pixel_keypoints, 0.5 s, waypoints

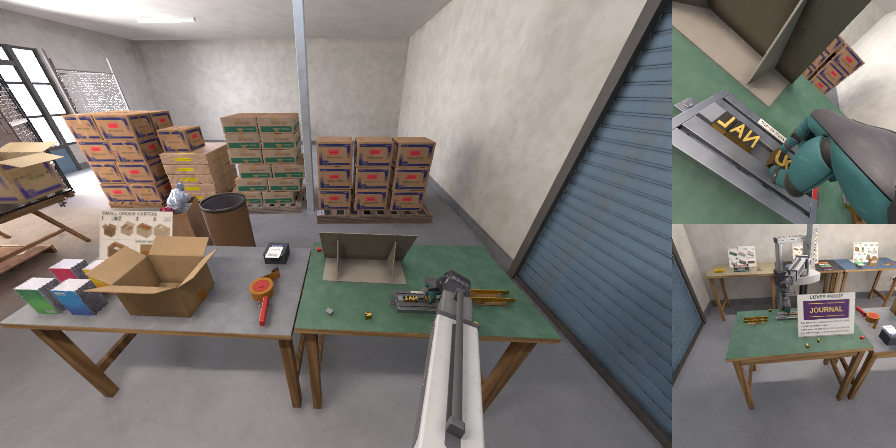R 389 311 947, 0 86 52, 4 -52 86, 4, tips 15 30 122, 15 65 122, 7 33 70, -7 28 64, -17 31 57. Base. Camera 786, 0 -86 -51

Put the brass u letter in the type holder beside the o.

R597577500591614494589603506t500499500i500503500m500500500r500500500l500500500 B500500500
